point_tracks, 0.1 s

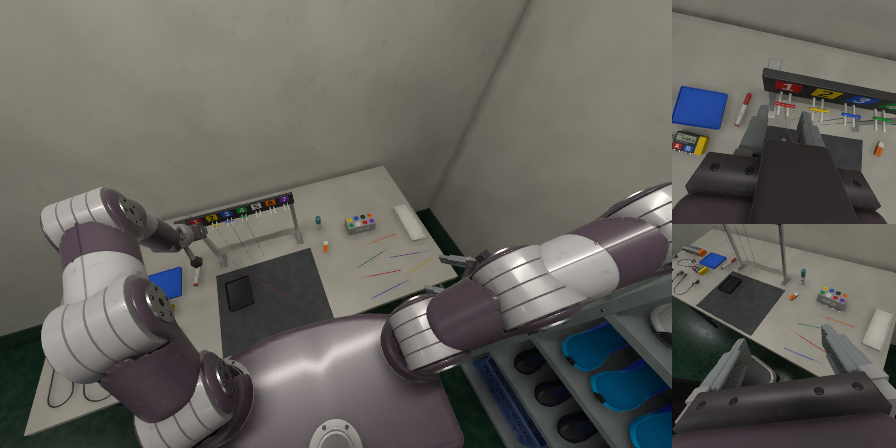R 280 138 687, -65 -5 76, 55 -72 43, 94. L -470 28 840, -22 -5 98, 94 -27 20, 41. Camera 1830, 0 -57 -82
0: (484.5, 283.4, 0.597)
1: (428.3, 290.4, 0.663)
2: (444.0, 257.2, 0.712)
10: (181.9, 234.7, 0.723)
11: (205.0, 228.9, 0.846)
12: (186.0, 234.0, 0.834)

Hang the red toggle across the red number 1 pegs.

0: (484.7, 283.8, 0.596)
1: (428.4, 290.6, 0.663)
2: (444.2, 257.4, 0.711)
10: (184.5, 242.5, 0.699)
11: (207.9, 235.7, 0.822)
12: (188.4, 241.0, 0.810)
